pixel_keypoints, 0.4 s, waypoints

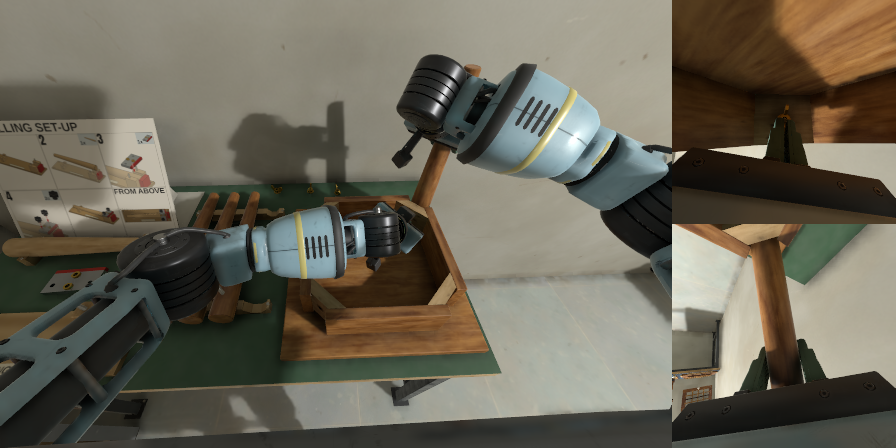R 233 -172 507, 50 2 87, -74 -51 44, 37. L 171 -5 594, 47 -11 88, -70 -65 29, 3. Base. Camera 519, 0 -66 -75

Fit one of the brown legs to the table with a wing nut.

R599351514616391517595378508 L563516494566493496571500505 B500500500
